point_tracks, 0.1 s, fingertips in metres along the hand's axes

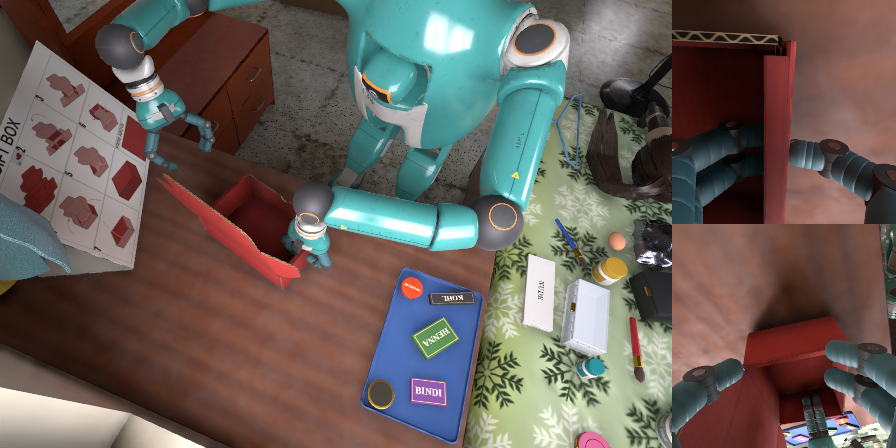R -312 -144 813, 23 67 70, 72 -61 34, 60, tips 0 -39 138, 12 38 139, -12 38 139. L -66 75 847, -13 48 87, 79 58 -20, 5, tips 0 10 127, 12 -12 131, -12 -12 131. Base. Camera 796, 6 -51 -86
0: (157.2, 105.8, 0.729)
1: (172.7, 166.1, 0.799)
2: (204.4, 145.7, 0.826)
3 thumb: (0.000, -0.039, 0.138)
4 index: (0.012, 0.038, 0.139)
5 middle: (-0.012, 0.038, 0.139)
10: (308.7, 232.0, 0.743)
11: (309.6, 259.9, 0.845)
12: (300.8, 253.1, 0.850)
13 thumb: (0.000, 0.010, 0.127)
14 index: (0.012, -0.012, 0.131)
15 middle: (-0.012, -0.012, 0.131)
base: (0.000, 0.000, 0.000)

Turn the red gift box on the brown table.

0: (156.9, 105.7, 0.729)
1: (172.4, 166.0, 0.800)
2: (204.2, 145.5, 0.827)
3 thumb: (0.000, -0.040, 0.137)
10: (308.5, 231.7, 0.743)
11: (308.4, 259.0, 0.845)
12: (301.5, 253.6, 0.849)
13 thumb: (0.000, 0.007, 0.125)
14 index: (0.012, -0.006, 0.128)
15 middle: (-0.012, -0.007, 0.128)
base: (0.002, 0.008, -0.020)
